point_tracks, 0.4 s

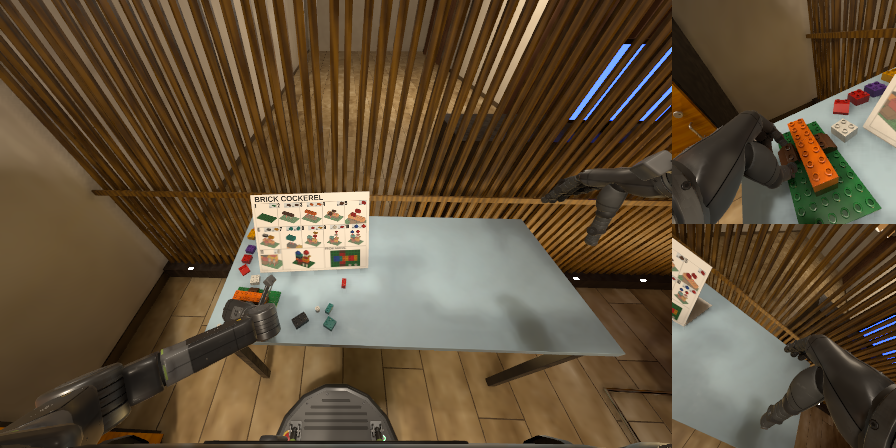R 469 -14 450, 0 70 72, 0 -72 70, 96, tips 15 -12 123, 21 106 124, 4 106 125, -13 107 122, -28 104 102. L -301 277 741, -12 35 93, 98 20 5, 16, tips 15 -25 124, 15 -66 125, 7 -45 63, -10 -43 56, -22 -42 51. Base. Head 0 46. Camera 758, 0 -70 -72
0: (623.0, 162.8, 0.364)
1: (591.0, 237.9, 0.410)
2: (548.8, 197.5, 0.491)
3: (0.015, -0.012, 0.123)
4: (0.021, 0.106, 0.124)
5: (0.004, 0.106, 0.125)
6: (-0.013, 0.107, 0.122)
7: (-0.028, 0.104, 0.102)
10: (232.9, 306.6, 0.630)
11: (249.4, 307.8, 0.742)
12: (238.7, 305.8, 0.741)
13: (0.015, -0.025, 0.124)
14: (0.015, -0.066, 0.125)
15: (0.007, -0.045, 0.063)
16: (-0.010, -0.043, 0.056)
17: (-0.022, -0.042, 0.051)
base: (0.000, 0.000, 0.000)
head: (0.000, 0.801)

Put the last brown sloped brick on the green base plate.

0: (622.8, 162.8, 0.365)
1: (590.9, 237.9, 0.410)
2: (548.7, 197.5, 0.491)
10: (231.1, 302.1, 0.638)
11: (246.7, 305.7, 0.747)
12: (240.6, 304.7, 0.747)
13: (0.016, -0.042, 0.119)
14: (0.018, -0.050, 0.120)
17: (-0.021, -0.041, 0.051)
head: (-0.001, 0.800)
